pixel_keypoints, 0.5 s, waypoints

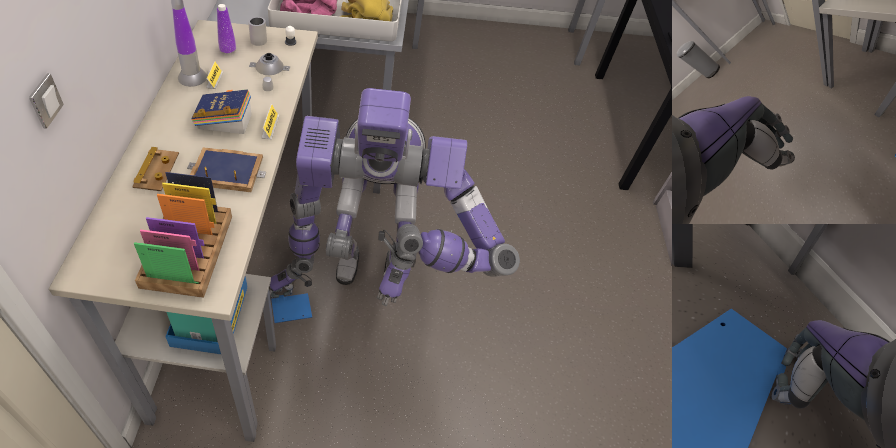R -224 290 2381, -4 63 77, -98 14 -16, 8, tips 17 29 107, 19 59 109, 6 44 64, -10 42 57. L 154 213 1818, -2 46 89, 37 -82 43, 13, tips 15 -33 125, 24 -61 126, 6 -60 125, -10 -40 66. Base. Camera 2012, 2 -64 -77

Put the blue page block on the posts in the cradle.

R443582492445603495441604496t500504497i501490495m500501499r500501499 L553580500550593501546610499t500500500i500500500r500500500 B500500500
